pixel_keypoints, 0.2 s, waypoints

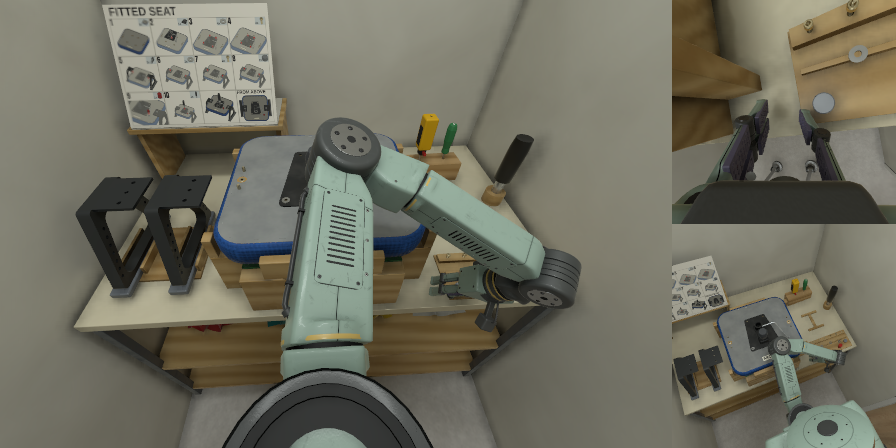R 258 153 642, -27 29 92, 93 33 17, 40. Base. Head -4 47. Camera 1329, 0 -68 -73

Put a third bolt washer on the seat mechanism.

R648591497596591496621603498 B500500500
